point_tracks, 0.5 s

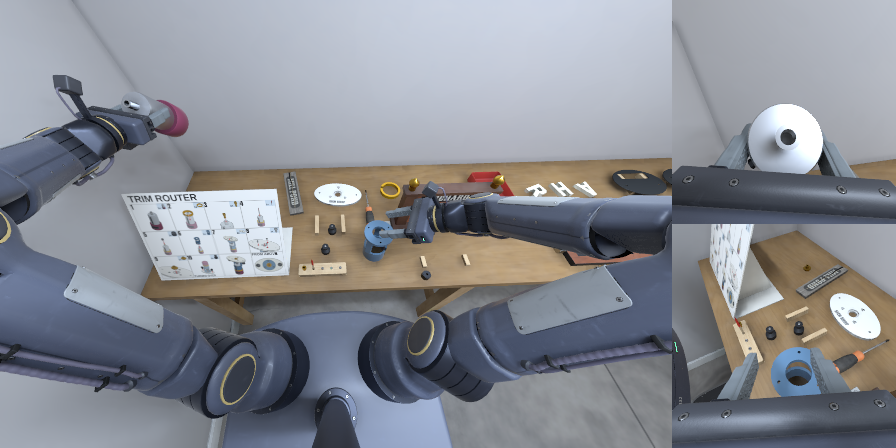R 142 0 614, -73 10 68, 37 -78 51, 60. L -452 -273 539, 4 -70 71, 98 15 9, 65. Base. Head -3 56. Camera 728, 0 -55 -83
0: (431.6, 218.0, 0.533)
1: (383.1, 234.6, 0.594)
2: (390.4, 212.0, 0.634)
10: (109.0, 129.5, 0.454)
11: (165.6, 113.0, 0.543)
12: (128.2, 105.9, 0.535)
base: (0.000, 0.000, 0.000)
head: (-0.056, 0.983)

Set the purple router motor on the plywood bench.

0: (431.7, 218.0, 0.533)
1: (383.2, 234.6, 0.594)
2: (390.5, 212.0, 0.634)
10: (52.7, 121.6, 0.373)
11: (143.8, 119.7, 0.464)
12: (113.2, 98.7, 0.462)
